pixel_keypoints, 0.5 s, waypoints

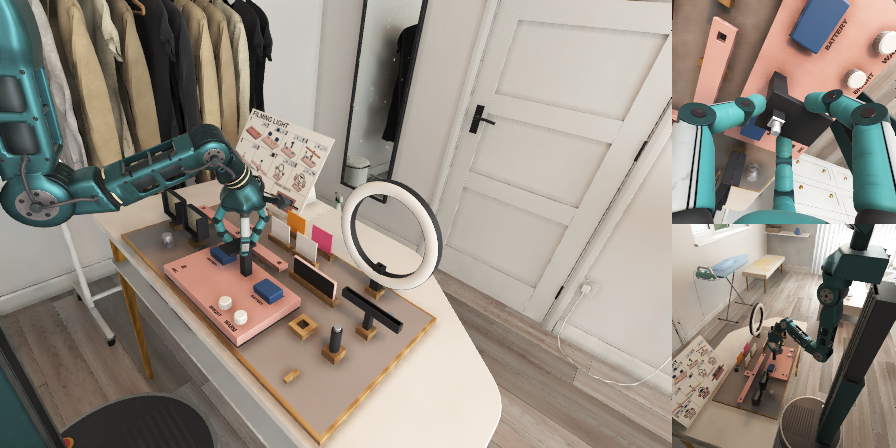R -211 40 789, -13 86 49, -66 29 -69, 45, tips 0 -28 151, 27 16 152, -28 16 151. Base. Camera 595, 11 -85 -51

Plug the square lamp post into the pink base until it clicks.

R406454500420517504392533496t500495500i504502500m496502500 B500500500
